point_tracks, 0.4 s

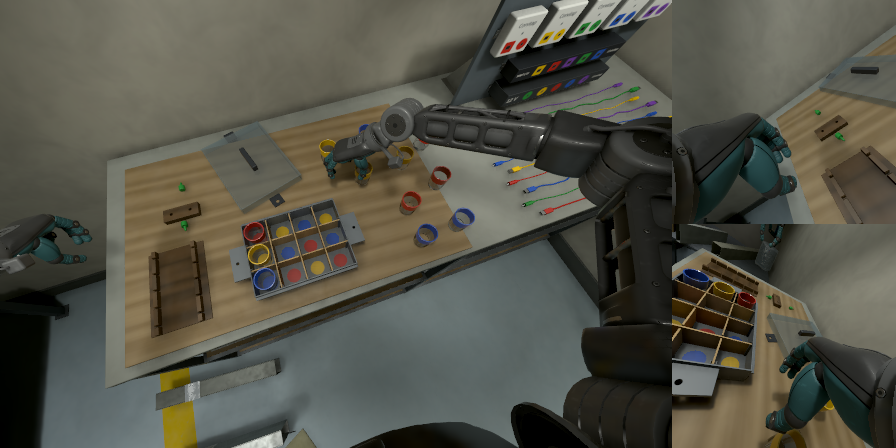R 29 -136 696, -1 40 92, -99 -14 5, 61, tips 15 9 125, 24 85 126, 6 85 126, -10 40 66. L -525 49 519, 0 41 91, 33 86 -38, 27, tips 15 -26 124, 23 -68 125, 6 -68 125, -10 -40 66. Base. Camera 695, 0 -40 -91
0: (348.1, 143.6, 0.586)
1: (360.3, 175.4, 0.694)
2: (331.1, 171.6, 0.698)
3: (0.015, 0.009, 0.125)
4: (0.024, 0.085, 0.126)
5: (0.006, 0.085, 0.126)
6: (-0.010, 0.040, 0.066)
10: (10.1, 223.5, 0.409)
11: (78.2, 257.7, 0.510)
12: (79.6, 236.9, 0.528)
13: (0.015, -0.026, 0.124)
14: (0.023, -0.068, 0.125)
15: (0.006, -0.068, 0.125)
16: (-0.010, -0.040, 0.066)
base: (0.000, 0.000, 0.000)

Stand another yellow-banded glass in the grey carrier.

0: (368.4, 129.2, 0.607)
1: (376.8, 165.1, 0.711)
2: (350.1, 155.3, 0.724)
3: (0.015, 0.008, 0.125)
10: (10.1, 223.5, 0.409)
11: (78.1, 257.7, 0.510)
12: (79.5, 236.9, 0.528)
13: (0.015, -0.025, 0.124)
